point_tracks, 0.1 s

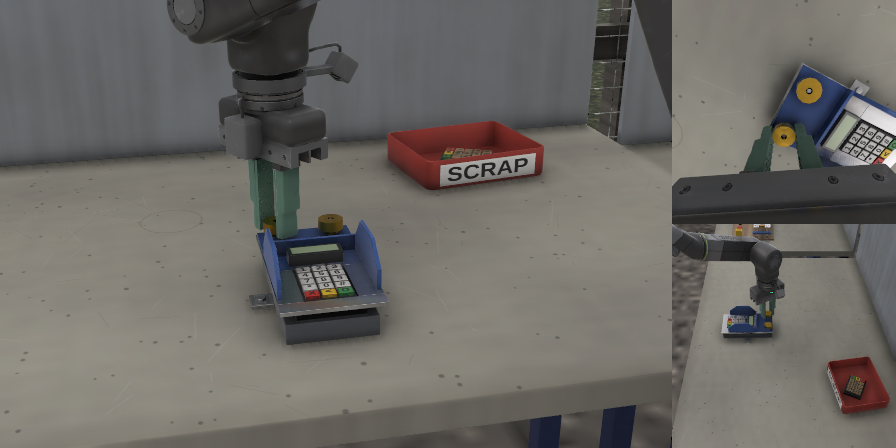R -61 -4 895, 1 92 38, 68 27 -68, 24. Base. Camera 390, -1 -93 -38
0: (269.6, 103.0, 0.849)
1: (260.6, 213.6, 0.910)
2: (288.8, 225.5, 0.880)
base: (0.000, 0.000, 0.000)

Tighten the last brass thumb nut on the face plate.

0: (269.4, 103.9, 0.849)
1: (272.8, 216.7, 0.904)
2: (276.7, 223.9, 0.886)
